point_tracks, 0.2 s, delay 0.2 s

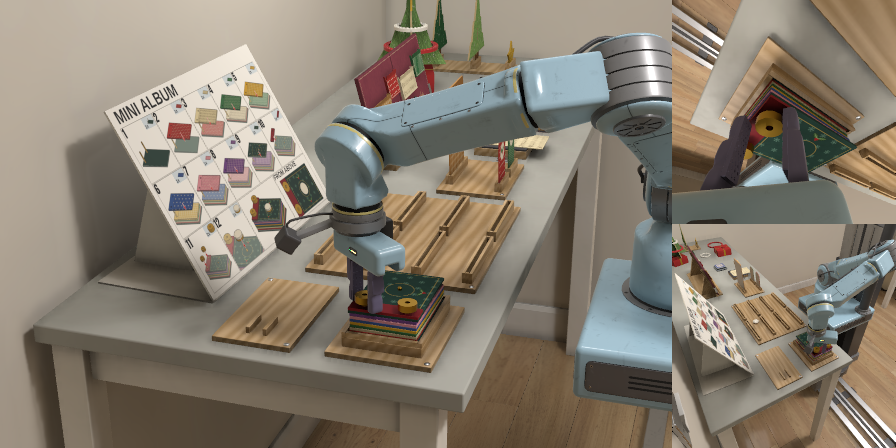R 29 85 1421, 2 93 38, -51 -32 80, 33. Camera 683, -2 -93 -38
0: (356.4, 202.1, 1.376)
1: (368.7, 298.1, 1.399)
2: (346.7, 282.8, 1.442)

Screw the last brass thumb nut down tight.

0: (351.0, 204.4, 1.367)
1: (373.2, 294.5, 1.408)
2: (331.4, 291.9, 1.417)
